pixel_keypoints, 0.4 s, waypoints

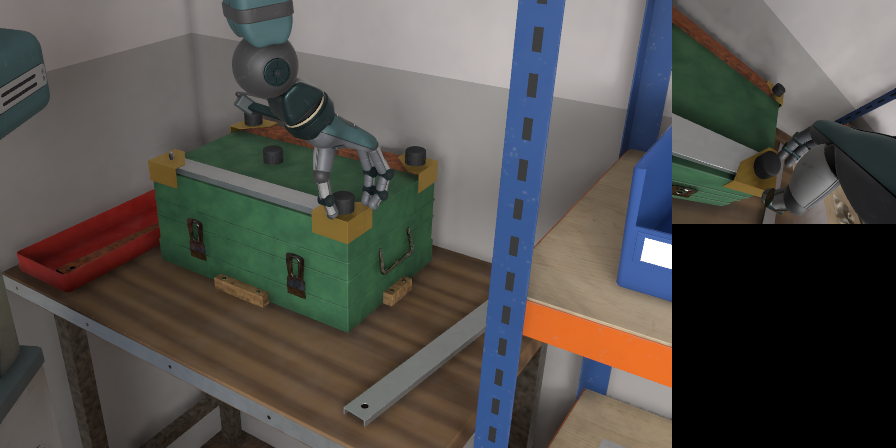R 20 -28 1002, 7 92 40, 84 -27 48, 44, tips 15 18 124, 21 76 125, 4 76 125. Base. Camera 634, -1 -89 -46

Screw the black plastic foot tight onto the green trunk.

R483332534489471510519446526t500501500i500499500m500500500 B500500500
